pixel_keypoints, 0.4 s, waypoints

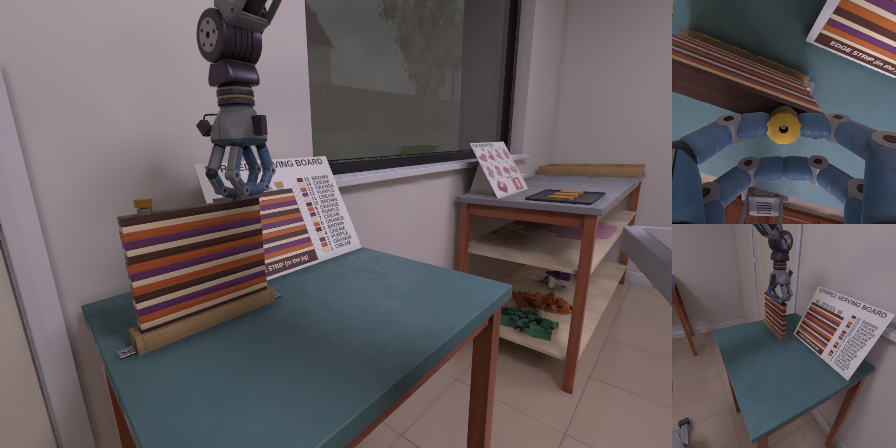R -158 -47 579, 4 97 22, 41 -22 88, 16, tips 20 -16 130, 18 16 131, -18 4 127, -18 -6 127. Base. Camera 1132, -4 -97 -23

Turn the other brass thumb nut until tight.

R402353497404460509414457485t499510495i501484492m500491494r500510494 B500500500
